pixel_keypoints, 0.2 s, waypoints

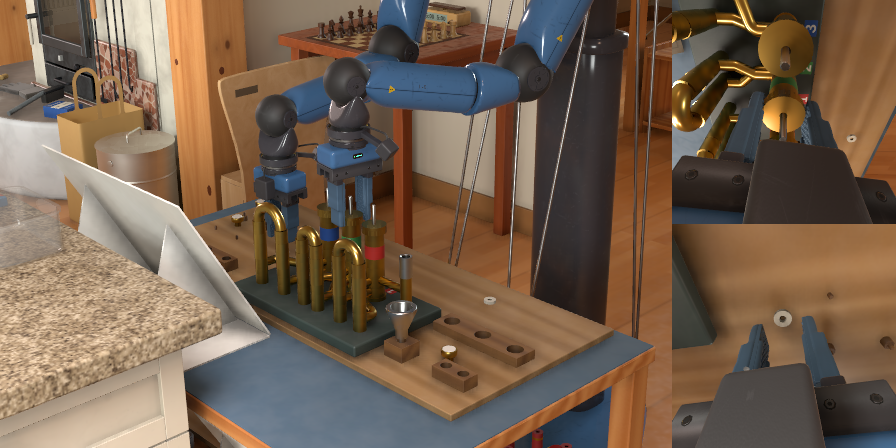R -99 15 2058, 3 93 37, -69 -25 68, 35. L 24 -16 1823, 3 93 38, 85 -22 48, 39. Base. Camera 829, -3 -93 -37

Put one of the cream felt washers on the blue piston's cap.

R443419500456517500436505500 L512379500529482493499485507 B500500500
